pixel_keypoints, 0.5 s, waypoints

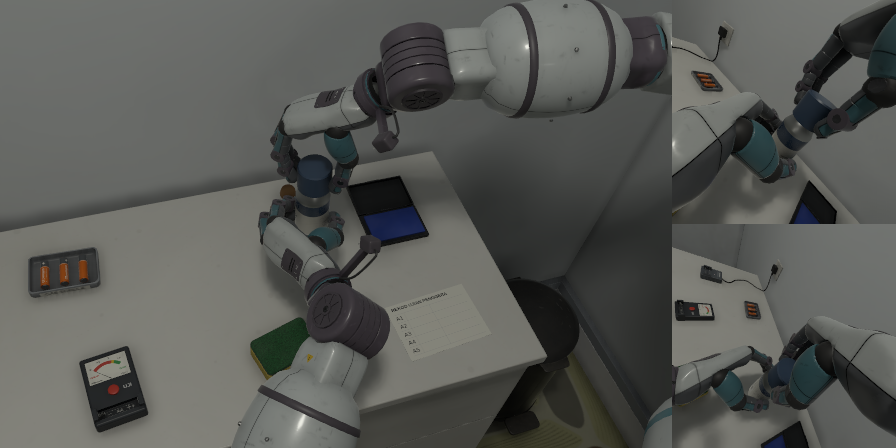R -35 -72 1017, -8 62 78, -93 -33 17, 44, tips 22 21 153, 30 86 154, 5 85 154. L -36 -15 1093, 24 -40 88, 95 29 -13, 42, tips 23 -28 153, 30 -89 154, 6 -92 154. Camera 988, 8 -62 -78

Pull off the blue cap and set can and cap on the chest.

R482303469493408473460392470t501529494i499481495m501491497 L453533499491491500462478498t502473493i500518496m500507499
